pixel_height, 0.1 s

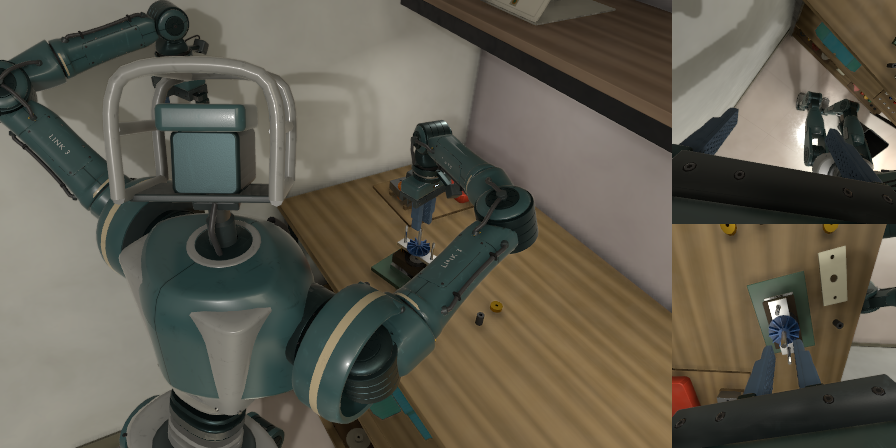R 192 758 970, 0 100 0, -75 0 -67, 24. L -304 557 1035, 0 100 0, 79 0 -61, 110. Base. Camera 930, 0 62 78, 100 -1 0

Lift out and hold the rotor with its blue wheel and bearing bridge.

R420226154 L185122373 B500500500
